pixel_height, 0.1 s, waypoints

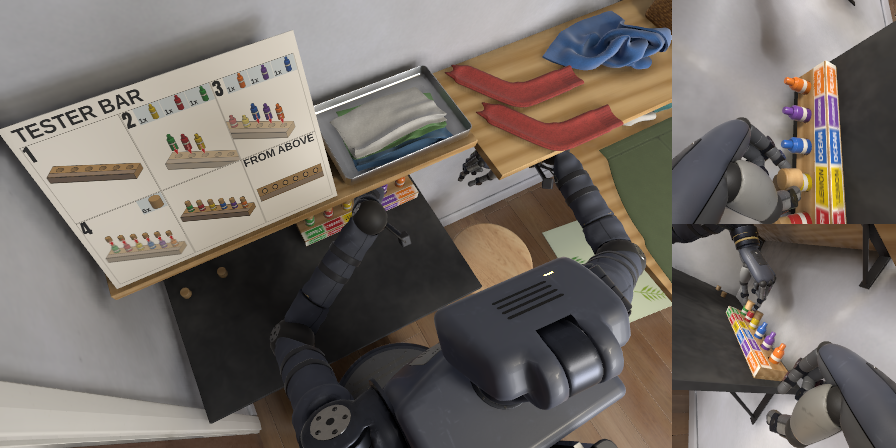R 357 1013 614, -51 85 -10, -86 -50 13, 10, tips 15 29 124, 15 65 125, 6 43 74, -10 40 66, -21 39 60. L 58 984 521, -36 91 20, -47 1 -88, 9, tips 15 -29 124, 15 -61 125, 7 -45 63, -10 -43 56, -22 -42 51. Base. Camera 1085, 0 90 43, 100 0 0

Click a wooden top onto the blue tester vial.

R466179073t500501500i500499500m500500499r500501500l500500500 L366190101500501500491t501489497i502512496m500500500r500500500l501501500 B501500500
